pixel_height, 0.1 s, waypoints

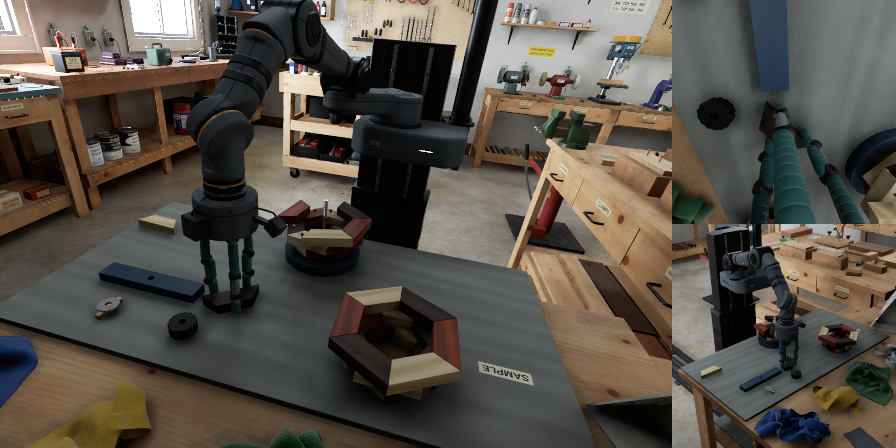R -157 427 511, 0 100 -1, -42 1 91, 52. Base. Camera 459, 4 47 88, 100 -8 0

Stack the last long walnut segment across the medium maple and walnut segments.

R235284042500485500491 B500500500
